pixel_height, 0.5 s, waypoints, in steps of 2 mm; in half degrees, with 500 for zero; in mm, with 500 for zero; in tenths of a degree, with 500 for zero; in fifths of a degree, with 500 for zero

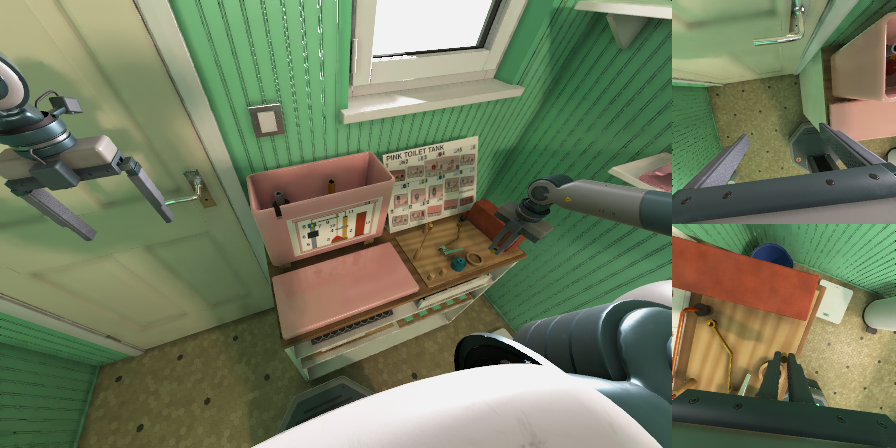R 547 627 447, -1 100 0, 51 0 -86, 13. L -418 335 301, 0 100 0, 94 0 34, 128. Base. Head -20 48. Camera 1471, 0 75 67, 100 0 0

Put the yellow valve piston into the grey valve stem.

R505223483500487500488 L128223568 B500500500
